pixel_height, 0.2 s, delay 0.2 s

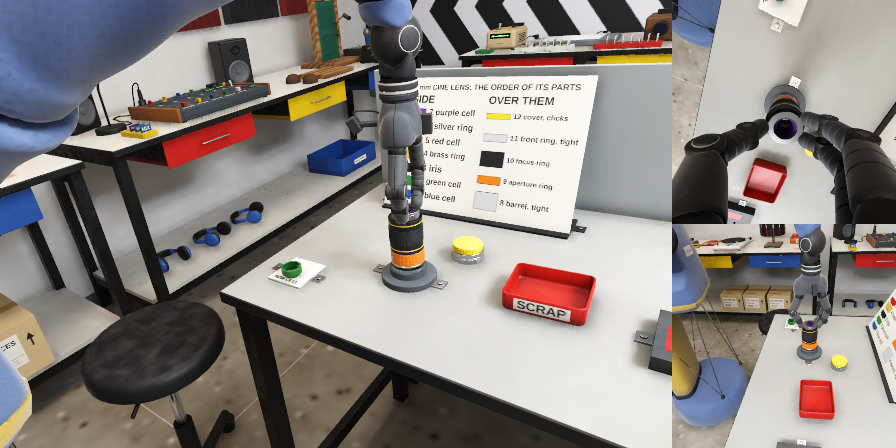R 78 323 730, -1 100 0, 30 0 96, 39, tips 0 -31 177, 15 30 178, -15 30 178. Camera 468, -5 43 90, 99 12 0

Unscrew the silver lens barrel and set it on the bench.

R404204145500489500484t500520493i500485495m500485495
